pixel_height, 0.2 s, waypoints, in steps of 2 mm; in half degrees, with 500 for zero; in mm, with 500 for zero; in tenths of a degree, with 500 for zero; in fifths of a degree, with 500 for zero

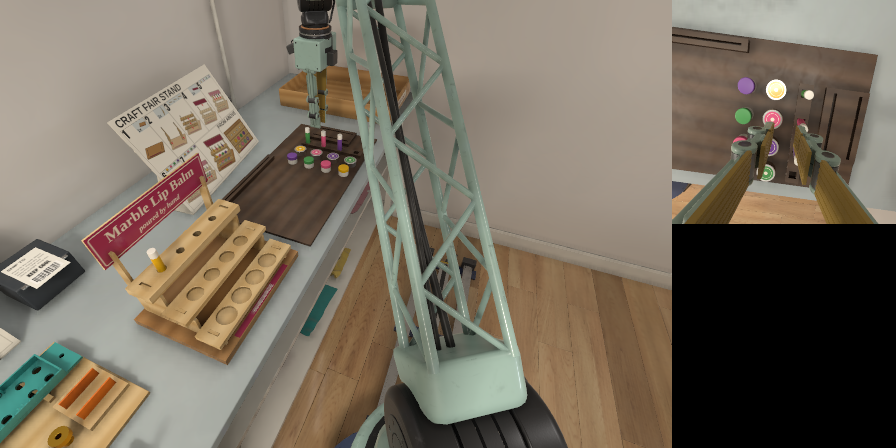R -58 500 1017, 0 100 -2, 39 2 92, 32. Base. Head -38 44. Camera 1443, 0 70 72, 100 0 0

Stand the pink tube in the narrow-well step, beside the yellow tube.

R321118462503500500500 B500500500
